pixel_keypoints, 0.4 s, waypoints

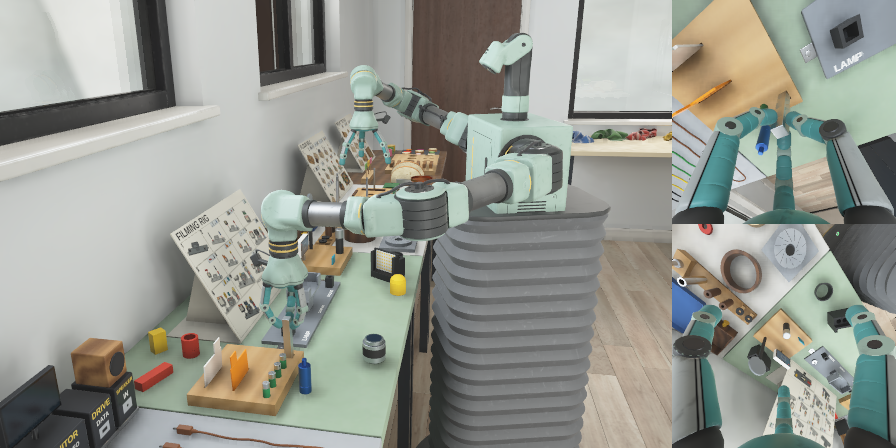R 88 -209 1829, 2 95 30, 6 30 -95, 142, tips 0 -82 147, 71 41 147, -71 41 147. L -102 203 1222, 2 95 30, 21 -30 93, 14, tips 0 11 147, 15 -9 147, -15 -8 147. Base. Camera 670, -2 -95 -30

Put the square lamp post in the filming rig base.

R527343500i500500500 L448545493452621488450627499t500489493i483509491m516508491
